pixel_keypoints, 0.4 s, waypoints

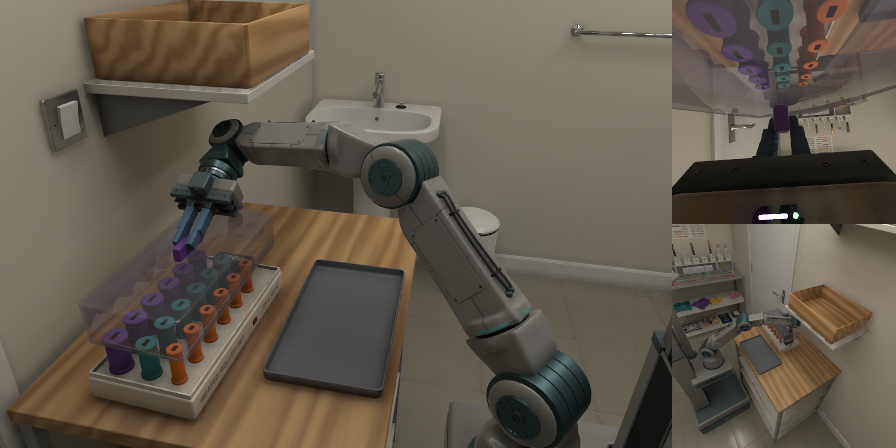R -248 28 859, -24 81 -54, 96 13 -23, 14. Base. Camera 1450, 1 -89 -46

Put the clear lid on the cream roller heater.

R380472521346553522360557523 B500500500
